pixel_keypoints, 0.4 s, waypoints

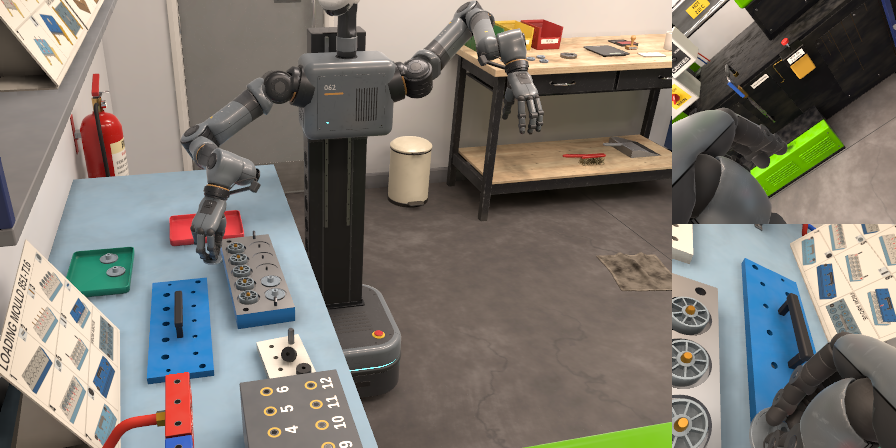R -306 72 1661, -2 88 47, -34 44 -83, 6, tips 16 36 123, 24 56 125, 6 60 124, -14 43 56. L 504 -286 1856, -1 88 47, -27 -45 85, 96, tips 17 13 122, 29 -106 123, 6 -107 125, -18 -107 121. Base. Camera 928, 1 -89 -46

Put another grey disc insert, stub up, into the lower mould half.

R416478506419538504416543508t501510497i500496499m500495498r500500500 L683284500 B500500500
